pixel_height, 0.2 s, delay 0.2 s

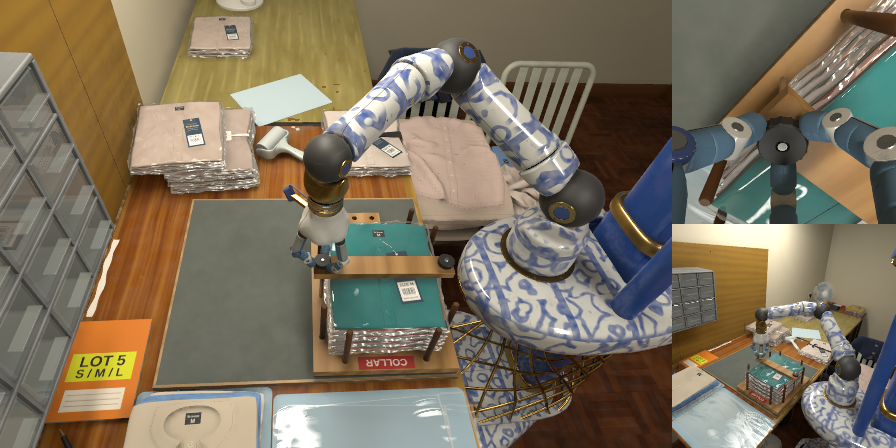R 11 689 526, 0 100 0, 96 0 29, 25, tips 0 -21 146, 18 9 147, -19 10 146. Base. Camera 856, 4 74 67, 100 -5 0

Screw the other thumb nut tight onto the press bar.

R322258168500606500485t500507497i487497495m510493495 B500500500
